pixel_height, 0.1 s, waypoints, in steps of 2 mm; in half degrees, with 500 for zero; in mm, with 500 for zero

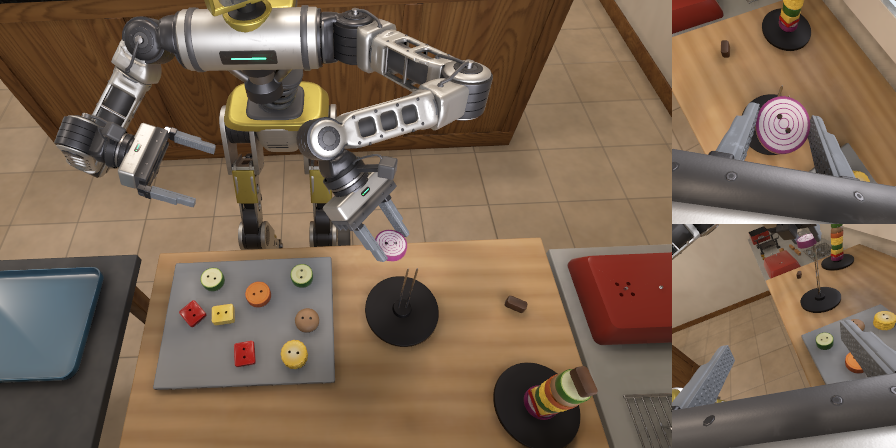R -270 616 499, 93 34 -14, -16 4 -99, 110. L 72 634 359, 53 72 -45, -65 0 -76, 51. Camera 1732, -3 85 53, 100 3 0

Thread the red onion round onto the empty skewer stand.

R197172558500499500500 L403251548500501500494
